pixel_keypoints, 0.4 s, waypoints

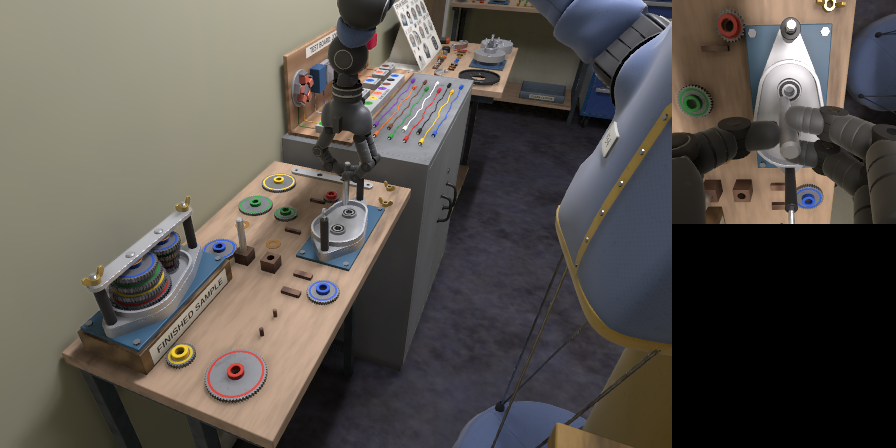R 21 -108 1038, -1 81 59, 89 27 -37, 1, tips 0 -14 158, 15 10 160, -15 10 160. Base. Camera 656, 0 -81 -58

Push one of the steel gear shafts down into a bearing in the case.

R512359515508431513515434515t500502498i500498499m500499499 B500500500
